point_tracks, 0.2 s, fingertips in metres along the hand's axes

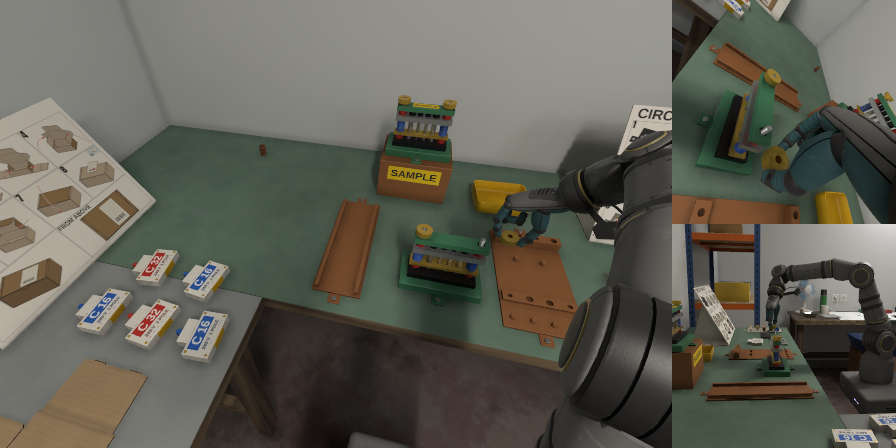R 306 22 563, 0 72 69, -76 -45 47, 14, tips 12 21 104, 13 57 105, 6 38 53. Base. Camera 1346, 0 -73 -69
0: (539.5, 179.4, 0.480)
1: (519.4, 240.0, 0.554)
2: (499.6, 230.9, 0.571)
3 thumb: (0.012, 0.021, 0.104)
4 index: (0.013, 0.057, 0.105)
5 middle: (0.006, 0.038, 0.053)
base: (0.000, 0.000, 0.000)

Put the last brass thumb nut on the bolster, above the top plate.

0: (533.1, 174.8, 0.475)
1: (509.3, 233.9, 0.554)
2: (496.9, 229.8, 0.561)
3 thumb: (0.013, 0.030, 0.102)
4 index: (0.014, 0.048, 0.103)
